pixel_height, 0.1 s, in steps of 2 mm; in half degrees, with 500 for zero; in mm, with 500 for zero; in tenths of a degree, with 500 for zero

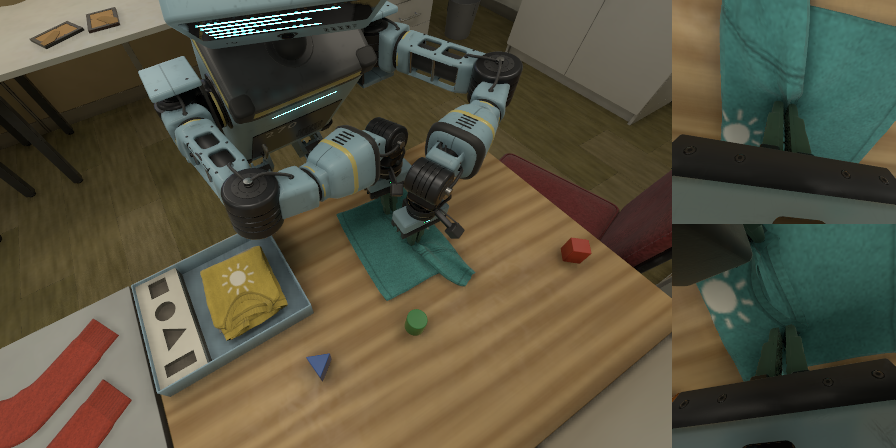R 94 689 510, 10 98 -15, -93 3 -38, 7. L 143 690 417, 0 100 1, -89 0 -45, 4. Base. Camera 1456, -5 83 56, 100 6 0

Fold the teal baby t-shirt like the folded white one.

R390207383500500500501 L414238382500500500502 B500500500
